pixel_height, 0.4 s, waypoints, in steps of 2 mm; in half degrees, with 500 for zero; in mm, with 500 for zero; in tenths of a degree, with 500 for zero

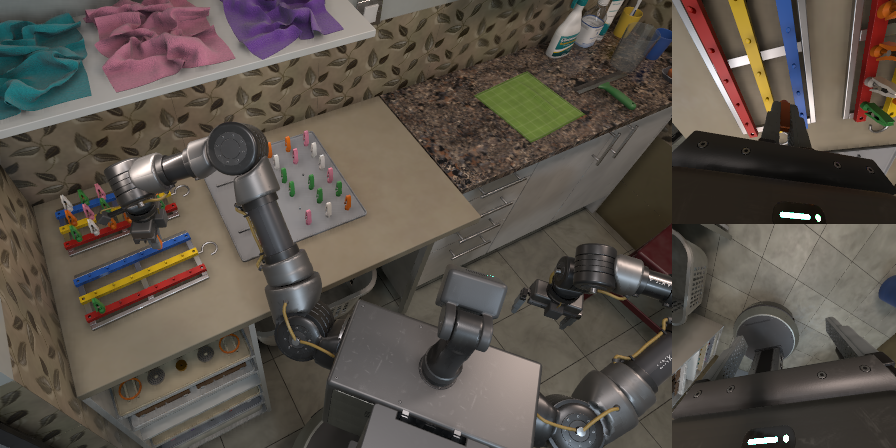R 571 1095 518, 0 100 0, 94 0 -34, 110. L -392 1034 668, 0 100 0, -10 0 100, 11. Base. Camera 1977, 4 81 58, 100 -6 0

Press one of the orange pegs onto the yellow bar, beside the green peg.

R538315441 L108269469500461500489 B500500500
